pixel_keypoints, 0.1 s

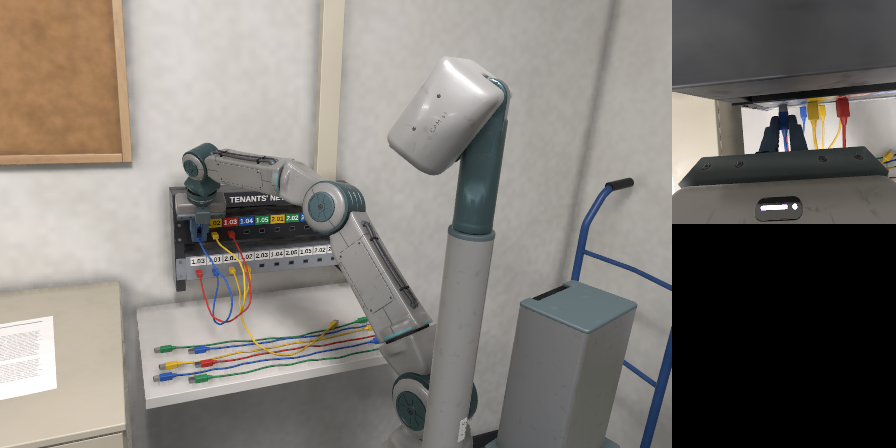R -340 29 1299, -21 74 64, 93 -6 37, 13. Base. Camera 660, 5 -95 -30

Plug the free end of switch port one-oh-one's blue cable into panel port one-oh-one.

R365460502359515504367515500
